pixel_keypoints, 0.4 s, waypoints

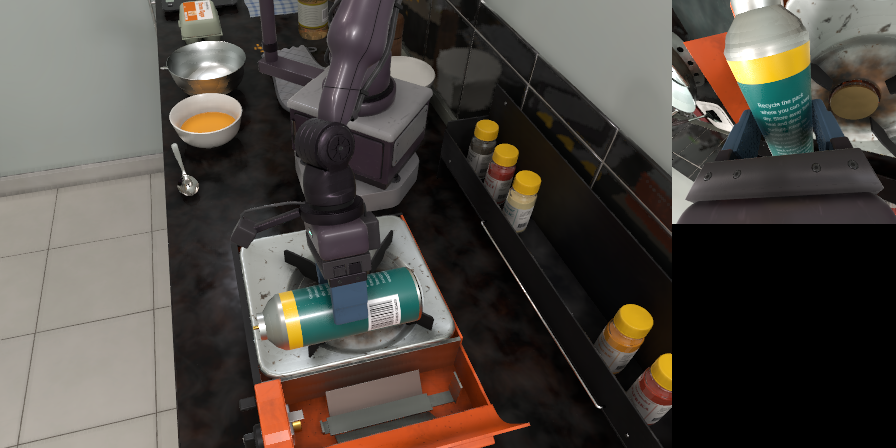R 7 84 627, 10 92 38, -24 -35 91, 63. Camera 1603, 0 -70 -71

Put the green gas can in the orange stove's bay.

R555562412565723468545652446
